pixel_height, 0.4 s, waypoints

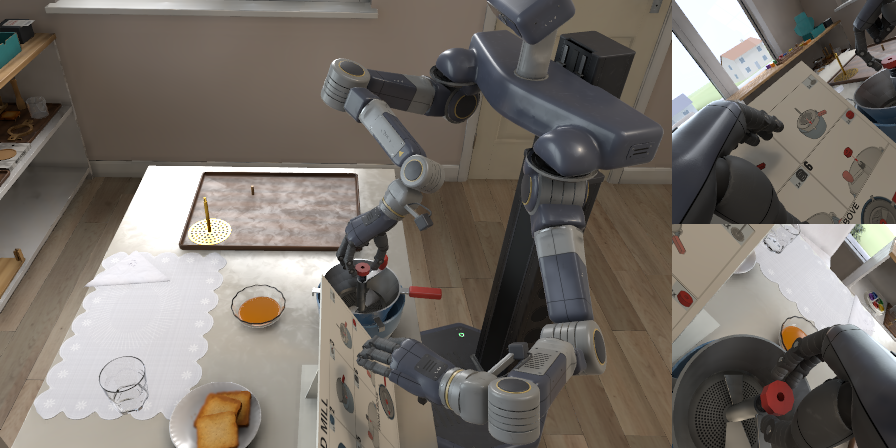R 73 809 916, 1 100 0, -98 1 -21, 33, tips 15 24 124, 25 71 126, 7 72 125, -10 42 56, -22 42 50. L 116 771 610, -29 87 41, 70 48 -52, 96, tips 15 12 123, 21 -106 124, 4 -106 125, -13 -107 122, -28 -104 102. Base. Camera 992, 1 61 80, 100 -2 0

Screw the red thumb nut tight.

R362265183500411500502t500498500i499501500m500499500r500498508l501498506 L397371221 B500500500
